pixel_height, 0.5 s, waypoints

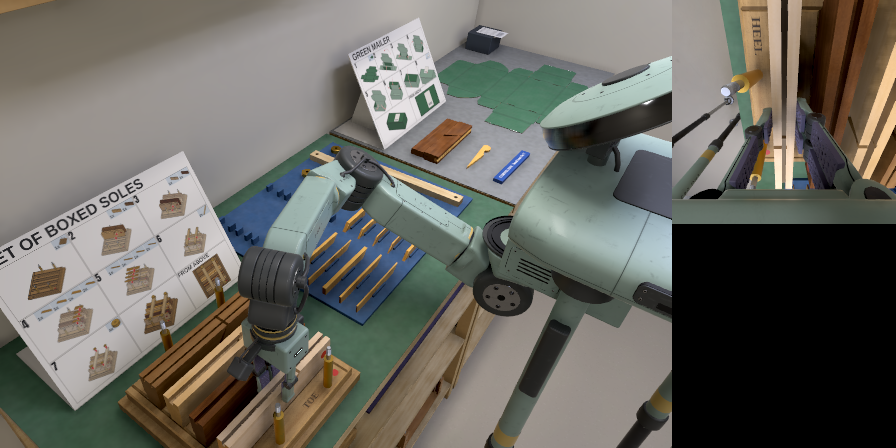R -69 719 464, -1 100 0, -81 -1 59, 26. Base. Camera 831, 2 64 77, 100 -3 0

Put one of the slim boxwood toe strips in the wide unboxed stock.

R277382117500500500515 B500500500
